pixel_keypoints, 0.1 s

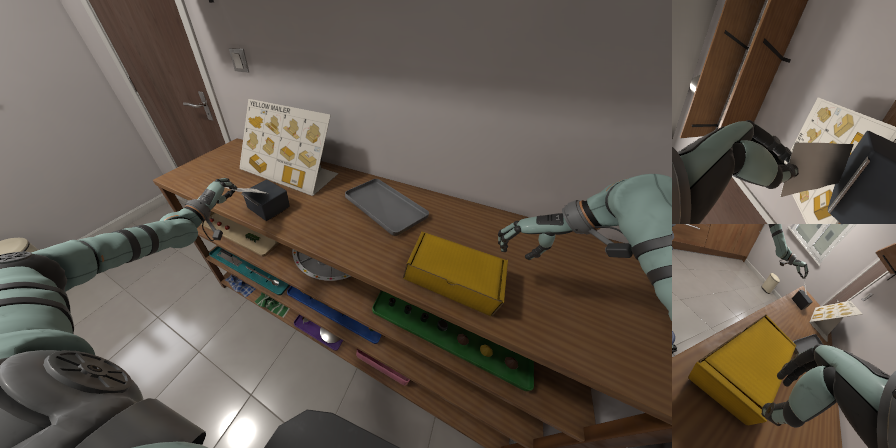R 411 62 548, 3 73 68, -83 -36 42, 34, tips 12 16 104, 17 63 105, 4 63 106. L -323 -108 752, 20 -23 95, -32 90 29, 0, tips 13 -34 104, 18 -44 105, 3 -41 105. Base. Head 23 39. Camera 1426, -3 -73 -68

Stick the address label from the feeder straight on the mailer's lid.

R709478502695548499663531504t500500500i500500500m500500500 L359447459389445466390436465t500493497i499505498m501505498 B500500500 E499500
